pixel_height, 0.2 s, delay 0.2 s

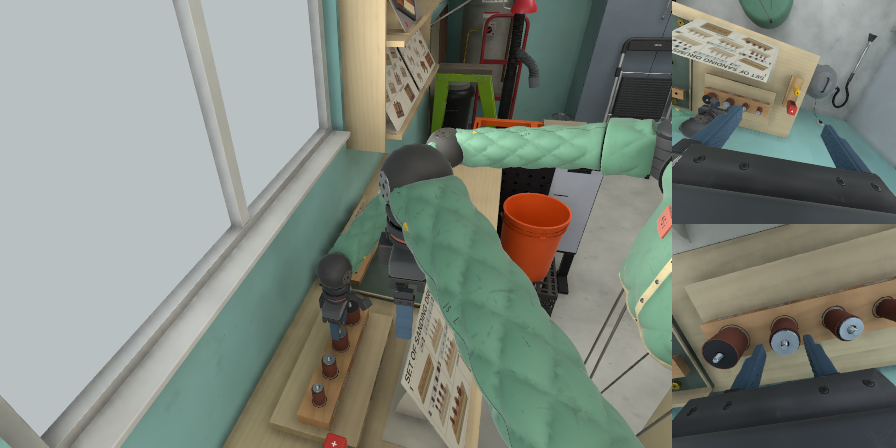R -50 911 768, 0 100 0, -31 0 -95, 53. L 80 475 447, 0 100 0, -26 0 -97, 110. Base. Camera 1058, -4 59 81, 100 6 0

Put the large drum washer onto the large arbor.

R348308172500500500517 L409299584 B500500500
